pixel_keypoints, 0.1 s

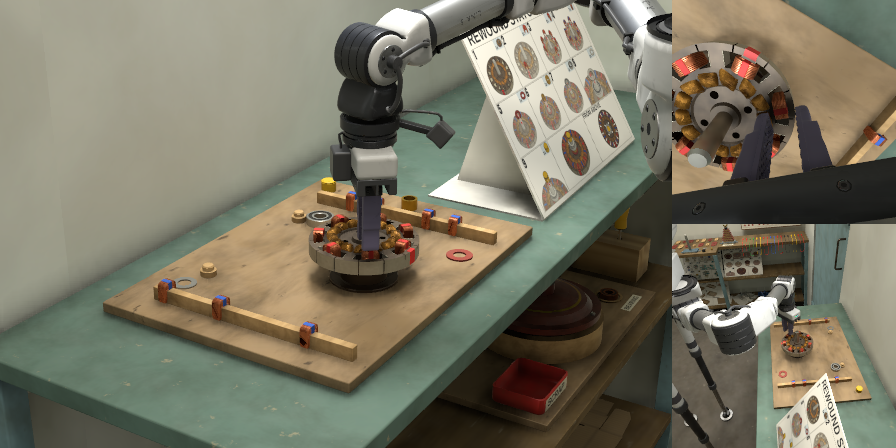R 39 13 1358, 0 92 40, 14 40 -91, 22. Base. Camera 656, 0 -92 -40

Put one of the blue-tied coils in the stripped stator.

R522363480516495480527516481
